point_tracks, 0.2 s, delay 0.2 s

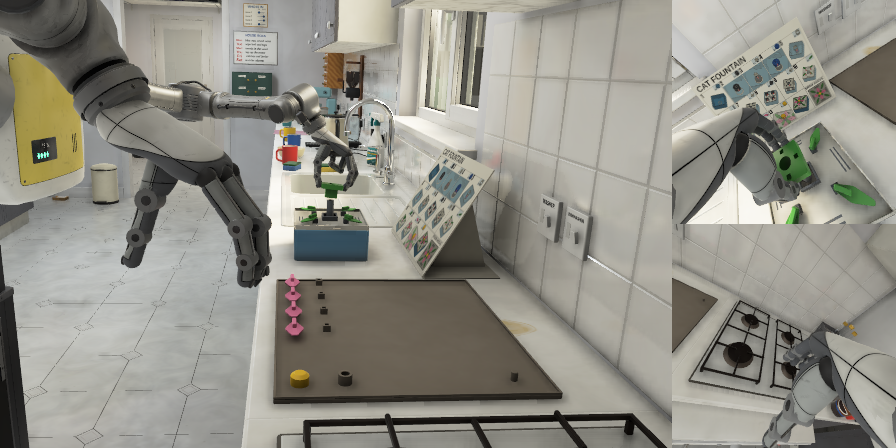R -131 33 555, -3 97 25, 97 9 -23, 104, tips 9 -10 133, 25 112 135, 6 113 135, -11 113 131. L -9 -105 1570, -12 98 15, -99 -11 -11, 50, tips 13 -16 134, 26 -83 135, 7 -83 135, -11 -47 61. Base. Camera 479, 3 -97 -25
0: (189.9, 128.2, 0.525)
1: (134.8, 251.1, 0.569)
2: (256.1, 265.1, 0.541)
3: (0.009, -0.010, 0.133)
4: (0.025, 0.112, 0.135)
5: (0.006, 0.113, 0.135)
6: (-0.011, 0.113, 0.131)
10: (337.3, 137.4, 1.552)
11: (318.4, 181.5, 1.566)
12: (344.9, 184.6, 1.574)
13: (0.013, -0.016, 0.134)
14: (0.026, -0.083, 0.135)
15: (0.007, -0.083, 0.135)
16: (-0.011, -0.047, 0.061)
base: (0.000, 0.000, 0.000)

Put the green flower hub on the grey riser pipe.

0: (189.9, 128.5, 0.524)
1: (134.8, 251.4, 0.569)
2: (256.1, 265.4, 0.540)
5: (0.007, 0.113, 0.135)
10: (337.2, 140.5, 1.552)
11: (321.3, 185.0, 1.568)
12: (342.3, 187.2, 1.575)
13: (0.014, -0.039, 0.130)
14: (0.025, -0.071, 0.134)
15: (0.007, -0.072, 0.133)
16: (-0.011, -0.046, 0.060)
